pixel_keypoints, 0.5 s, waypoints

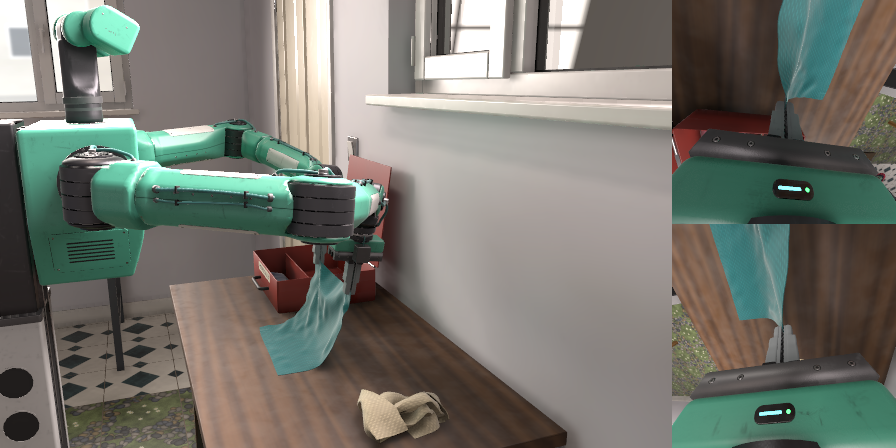R 29 142 1327, -15 95 28, 94 5 35, 2. L -44 91 1538, -8 99 8, -94 -4 -35, 2. Base. Camera 618, -2 -97 -23

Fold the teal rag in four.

R542541520529615519535615517 L503502515496570516501570514 B500500500
